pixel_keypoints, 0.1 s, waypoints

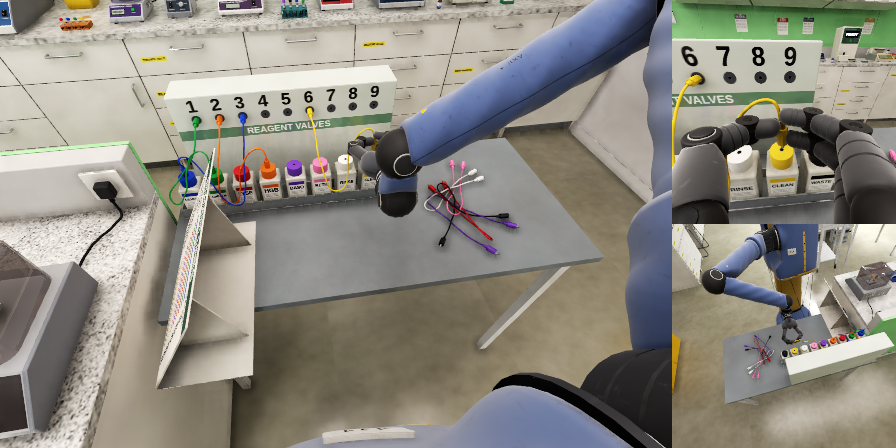R 103 -220 833, -7 -64 76, 100 -1 8, 2, tips 0 -16 159, 15 4 160, -15 13 161. Base. Camera 1508, 0 -64 -77

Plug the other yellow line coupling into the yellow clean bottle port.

R544408523534369512539369511t500512493i500491495m500489494 B500500501
